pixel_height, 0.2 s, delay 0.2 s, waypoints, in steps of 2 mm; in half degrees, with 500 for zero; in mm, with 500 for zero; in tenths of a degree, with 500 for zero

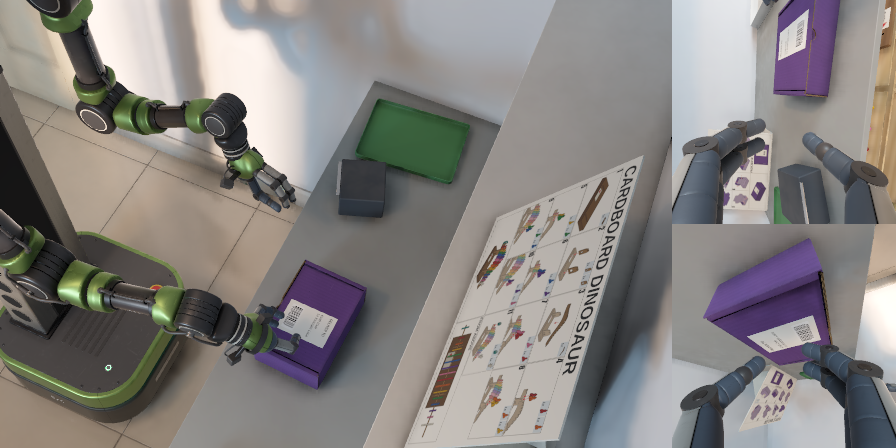R -50 1547 696, 48 76 43, -69 3 72, 40, tips 0 -29 145, 12 27 147, -12 28 147. L -68 1514 985, 68 50 -54, -45 86 24, 40, tips 0 29 145, 12 -28 146, -12 -28 147. Base. Camera 2471, 3 85 52, 100 -4 0

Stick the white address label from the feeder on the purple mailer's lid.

R257349483500500500501t500500500i500500500m500500500 L281202478500499500501t500500500i500500500m500499500 B501500500
